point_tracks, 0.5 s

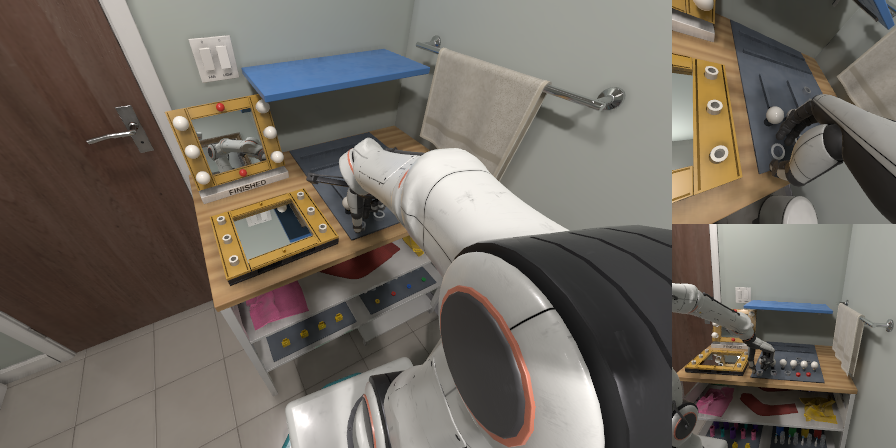R 69 -13 779, 0 72 69, 25 -67 70, 40, tips 21 36 177, 34 97 178, 9 97 178, -14 57 94, -31 56 84. Base. Head -20 45. Camera 584, 0 -71 -71
0: (362.1, 184.0, 0.695)
1: (357.0, 225.6, 0.758)
2: (361.0, 211.7, 0.799)
3: (0.021, 0.036, 0.177)
4: (0.034, 0.097, 0.178)
5: (0.009, 0.097, 0.178)
6: (-0.014, 0.057, 0.094)
7: (-0.031, 0.056, 0.084)
base: (0.000, 0.000, 0.000)
head: (-0.342, 0.784)

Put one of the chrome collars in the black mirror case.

0: (361.9, 188.9, 0.707)
1: (356.9, 229.3, 0.770)
2: (361.0, 215.5, 0.812)
4: (0.034, 0.096, 0.178)
5: (0.009, 0.096, 0.178)
7: (-0.030, 0.056, 0.083)
head: (-0.341, 0.784)
